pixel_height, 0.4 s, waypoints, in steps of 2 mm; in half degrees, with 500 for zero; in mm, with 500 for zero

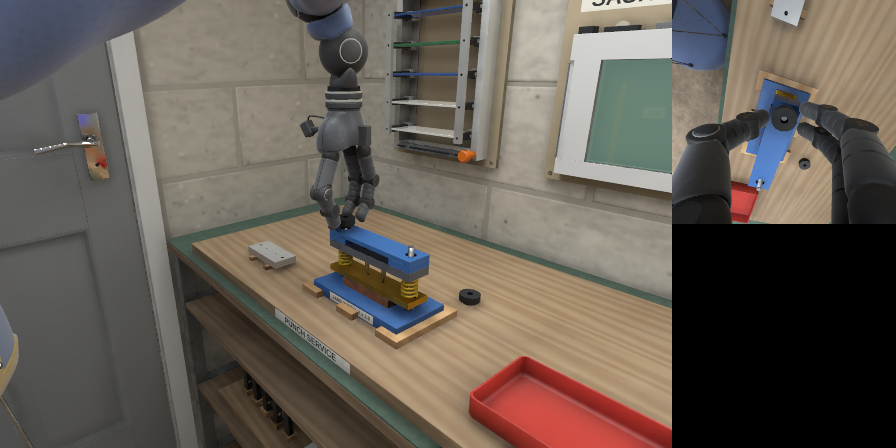R 10 244 744, -1 100 0, 60 0 80, 38, tips 0 -31 176, 15 29 178, -15 30 178. Camera 1170, -1 34 94, 100 2 0

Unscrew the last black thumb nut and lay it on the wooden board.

R343211463500494500493t500500500i500492500m500493500
